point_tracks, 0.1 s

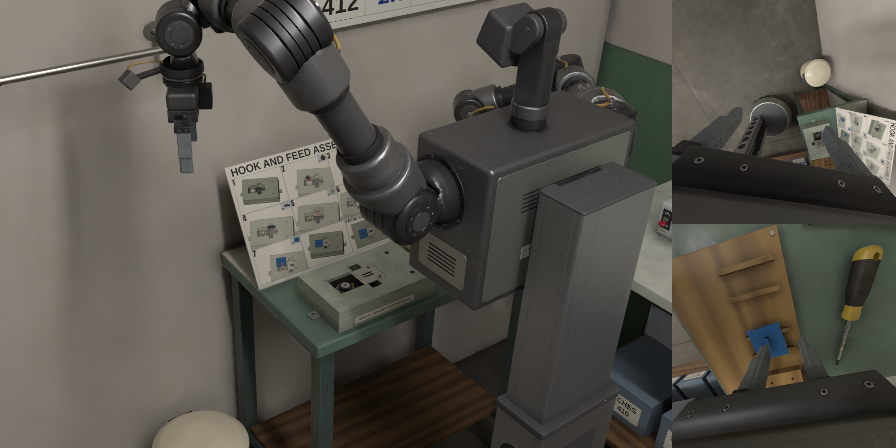R 317 -36 2198, -2 85 52, -55 -45 71, 40. L -246 -125 1405, -2 86 51, -9 -51 85, 110. Base. Camera 1169, 2 -86 -52
0: (460.9, 168.7, 2.135)
1: (463.8, 214.3, 2.177)
2: (449.0, 204.4, 2.219)
10: (182.1, 80.7, 1.344)
11: (189.9, 132.2, 1.461)
12: (185.3, 166.1, 1.350)
base: (0.000, 0.000, 0.000)

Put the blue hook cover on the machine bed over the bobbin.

0: (470.4, 172.9, 2.124)
1: (473.8, 218.6, 2.166)
2: (457.8, 209.0, 2.207)
10: (181.9, 80.5, 1.344)
11: (189.7, 132.0, 1.461)
12: (185.2, 165.9, 1.350)
